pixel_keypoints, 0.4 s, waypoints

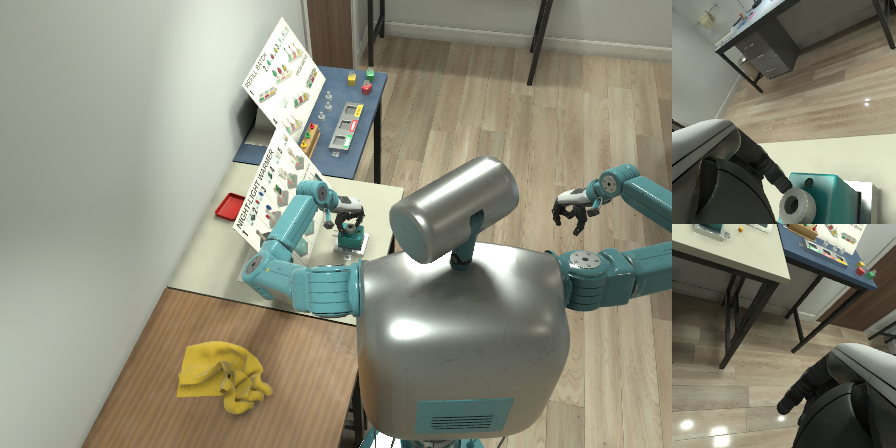R 619 6 1542, 11 78 62, -55 -47 69, 25, tips 15 19 124, 15 75 126, 6 43 74. L 43 8 1715, 4 64 77, -86 41 -30, 19, tips 15 -22 124, 15 -71 125, 6 -43 68. Base. Camera 1419, -6 -63 -77

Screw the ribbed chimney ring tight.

R735448500734507502723497498t500500500i500500500m500500500 L511462500513508498514496502t500500500i500500500m500499505 B500500500
